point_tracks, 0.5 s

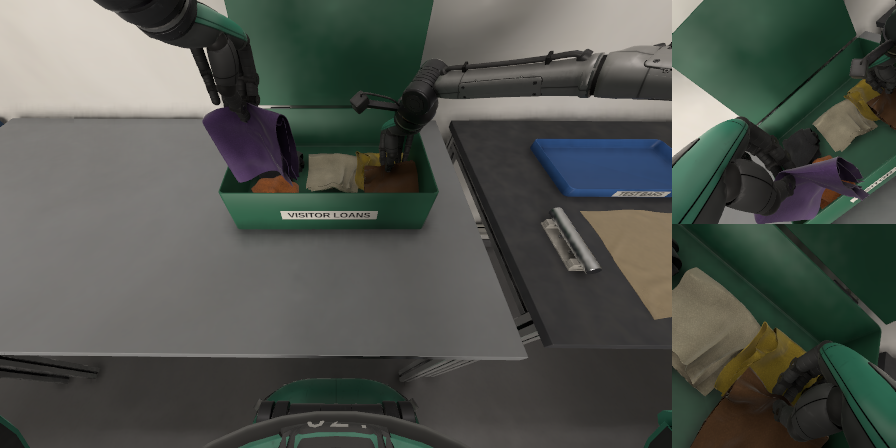R 122 -137 608, 0 75 66, -4 -66 75, 2, tips 14 41 122, 21 58 124, 5 59 124, -13 55 121, -27 57 110. L -127 -159 360, 2 59 81, -12 80 -58, 0, tips 14 -42 122, 21 -56 125, 5 -56 125, -13 -52 122, -28 -54 109. Base. Head 0 46. Camera 474, 0 -59 -81
0: (393.9, 113.2, 0.528)
1: (387.1, 167.6, 0.600)
2: (385.3, 163.0, 0.616)
3: (0.014, 0.041, 0.122)
4: (0.021, 0.058, 0.124)
5: (0.005, 0.059, 0.124)
6: (-0.013, 0.055, 0.121)
7: (-0.027, 0.057, 0.110)
10: (209.1, -0.3, 0.263)
11: (242.4, 114.0, 0.354)
12: (247.0, 106.2, 0.366)
13: (0.014, -0.042, 0.122)
14: (0.021, -0.056, 0.125)
15: (0.005, -0.056, 0.125)
16: (-0.013, -0.052, 0.122)
17: (-0.028, -0.054, 0.109)
base: (0.000, 0.000, 0.000)
head: (0.001, 0.798)

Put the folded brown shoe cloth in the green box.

0: (389.3, 115.4, 0.572)
1: (384.5, 167.4, 0.635)
2: (383.0, 164.1, 0.651)
3: (0.016, 0.048, 0.120)
4: (0.021, 0.053, 0.123)
5: (0.004, 0.057, 0.124)
10: (209.0, -0.4, 0.263)
11: (242.3, 113.9, 0.354)
12: (246.9, 106.2, 0.366)
13: (0.017, -0.049, 0.120)
14: (0.020, -0.051, 0.123)
15: (0.004, -0.054, 0.123)
16: (-0.013, -0.053, 0.122)
head: (0.001, 0.796)
